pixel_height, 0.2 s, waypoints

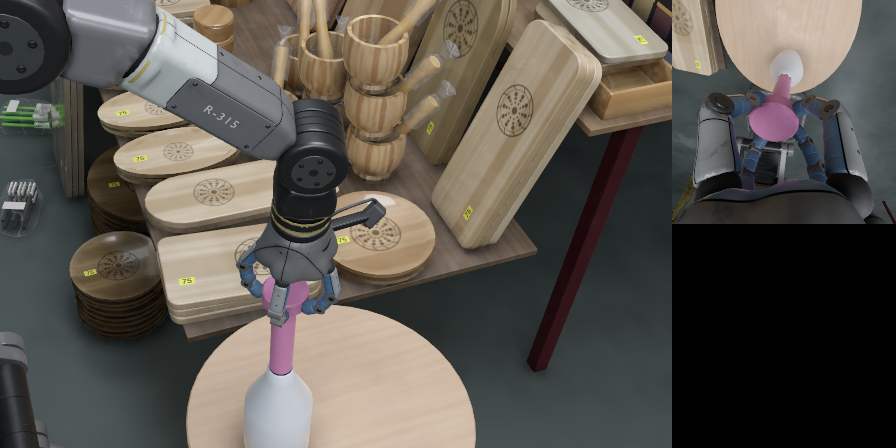R 7 728 638, -4 100 7, -31 5 -95, 42, tips 0 -35 122, 21 0 121, 0 20 121, -35 0 122. Camera 1081, 6 69 72, 100 -8 0

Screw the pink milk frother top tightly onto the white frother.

R290300351500500500486t500535483i462500471m500460469r545500474
